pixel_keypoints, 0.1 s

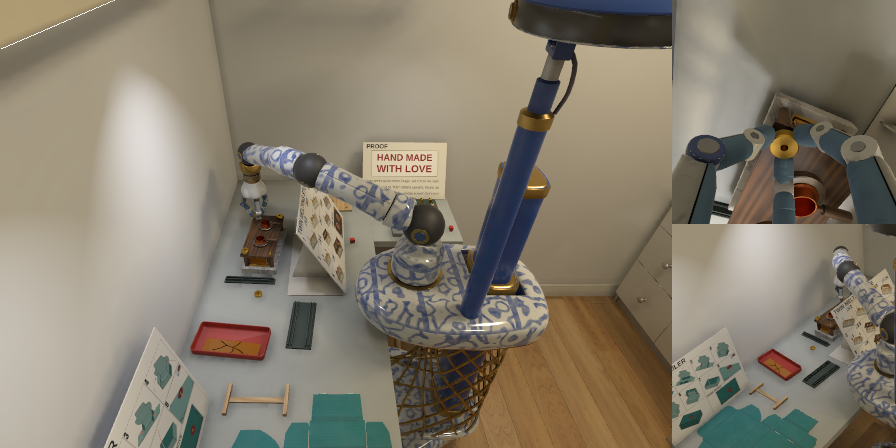R -293 -38 1481, -1 79 62, 99 12 -13, 20, tips 0 -17 147, 15 9 147, -16 9 147. Base. Camera 993, 1 -78 -62

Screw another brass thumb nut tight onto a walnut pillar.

R417443500418482499424483501t501508496i492496496m506494496 B500500500
